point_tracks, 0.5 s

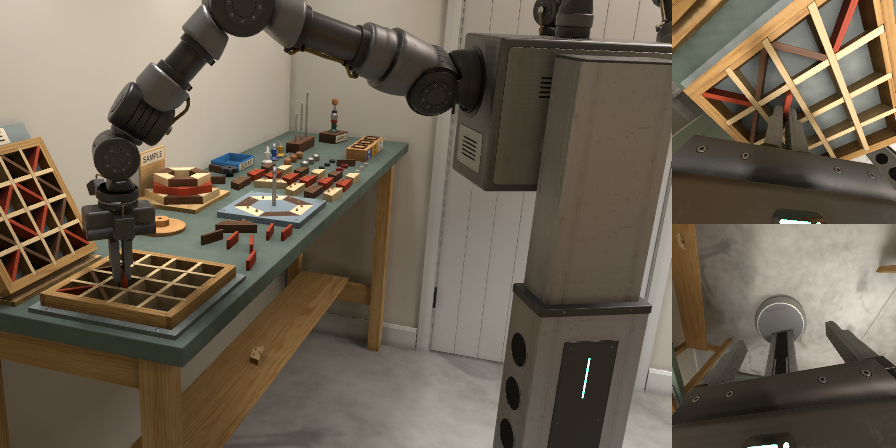R 489 -289 1645, -5 95 30, 98 -1 18, 110. L -367 84 1187, -6 94 33, 88 -11 47, 6. Base. Camera 505, 5 -95 -30
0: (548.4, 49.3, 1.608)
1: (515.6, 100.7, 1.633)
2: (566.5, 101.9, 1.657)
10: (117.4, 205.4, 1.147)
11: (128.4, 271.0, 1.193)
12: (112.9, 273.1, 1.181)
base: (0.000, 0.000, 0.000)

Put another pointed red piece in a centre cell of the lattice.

0: (548.1, 49.2, 1.608)
1: (515.3, 100.6, 1.632)
2: (566.2, 101.8, 1.656)
10: (117.2, 214.0, 1.155)
11: (126.7, 279.6, 1.197)
12: (114.9, 281.3, 1.188)
